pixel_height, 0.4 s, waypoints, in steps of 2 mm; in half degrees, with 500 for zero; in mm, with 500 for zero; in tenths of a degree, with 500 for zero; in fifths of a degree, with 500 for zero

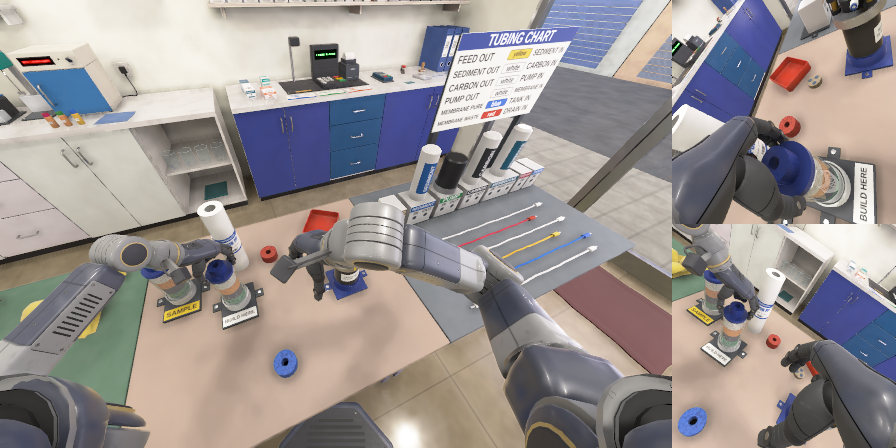R -59 402 243, -16 98 -9, -52 -1 85, 83, tips 15 -2 125, 23 96 125, 6 96 125, -10 40 66, -21 39 60. L -329 543 341, -1 100 0, -48 -1 -87, 65, tips 15 -9 124, 24 -89 125, 7 -88 125, -10 -40 60, -21 -39 54. Base. Head 0 46. Camera 1593, 0 72 70, 100 0 0

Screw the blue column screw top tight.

R306274595500500500501t500500500i500500500m500500500r500500500l500500499 L217270525500593499485t500488500i500508500m500509499r500499497l500499498 B500500500
